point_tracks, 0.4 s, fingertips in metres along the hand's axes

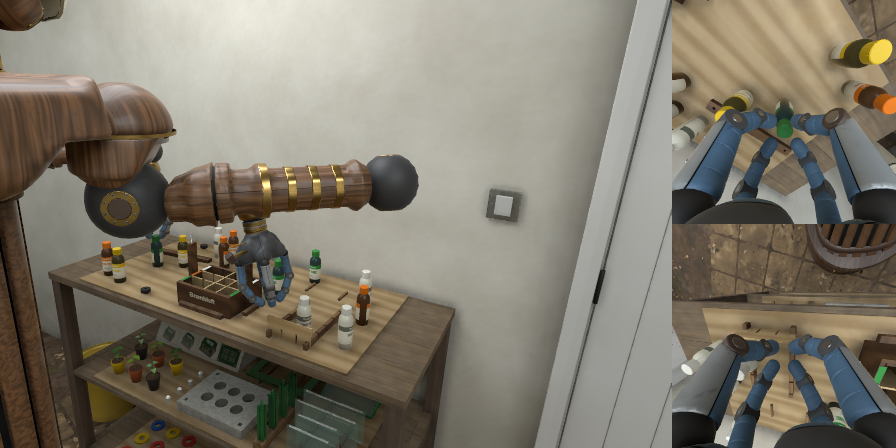R -172 192 1142, 17 97 19, -29 -13 95, 26, tips 0 -23 179, 23 0 179, 0 23 179, -23 0 179. L -627 28 1527, -5 95 30, -45 25 -86, 36, tips 0 27 179, 28 0 179, 0 -28 179, -28 0 179. Base. Camera 1497, 5 -95 -30
0: (259.8, 252.7, 1.119)
1: (270.4, 299.4, 1.120)
2: (267.7, 294.2, 1.164)
3 thumb: (0.000, -0.023, 0.179)
4 index: (0.023, 0.000, 0.179)
5 middle: (0.000, 0.023, 0.179)
6 ring: (-0.023, 0.000, 0.179)
10: (152.2, 197.7, 1.490)
11: (148.3, 233.2, 1.503)
12: (161.2, 229.0, 1.551)
13 thumb: (0.000, 0.027, 0.179)
14 index: (0.028, 0.000, 0.179)
15 middle: (0.000, -0.028, 0.179)
16 ring: (-0.028, 0.000, 0.179)
base: (0.000, 0.000, 0.000)

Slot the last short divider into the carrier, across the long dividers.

0: (262.9, 268.1, 1.126)
1: (273.7, 314.3, 1.127)
2: (270.9, 308.5, 1.171)
10: (152.3, 202.1, 1.494)
11: (148.4, 237.5, 1.507)
12: (161.3, 233.1, 1.555)
